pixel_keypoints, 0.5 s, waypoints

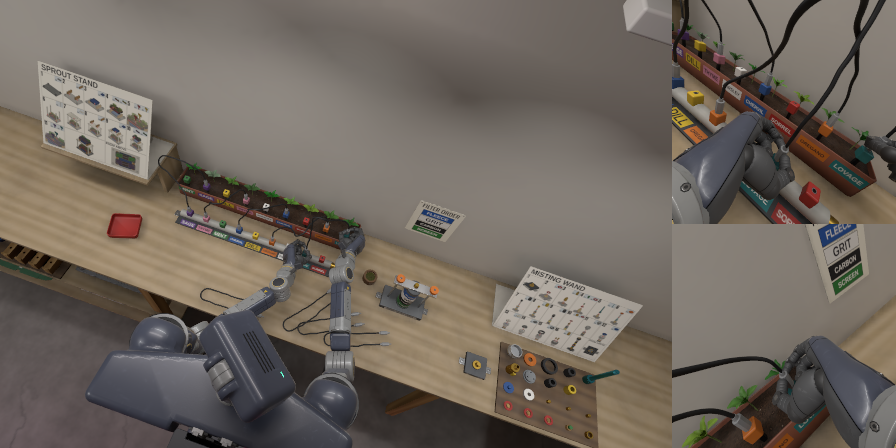R 44 22 1573, -38 -55 75, 92 -29 25, 1, tips 19 34 106, 19 56 108, 6 45 63, -10 43 56, -22 42 51. L -109 99 1574, 65 -13 74, 51 80 -31, 1, tips 18 -35 105, 19 -56 107, 7 -45 63, -10 -43 56, -22 -42 51. Base. Camera 1471, 15 -51 -85

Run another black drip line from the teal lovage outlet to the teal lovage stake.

R521541516508514516510513514t502522486i505478484m500500500r500500500l501499501 L449551512472542514470539511t503479487i504521485m500500500r500500500l500500500 B500500500
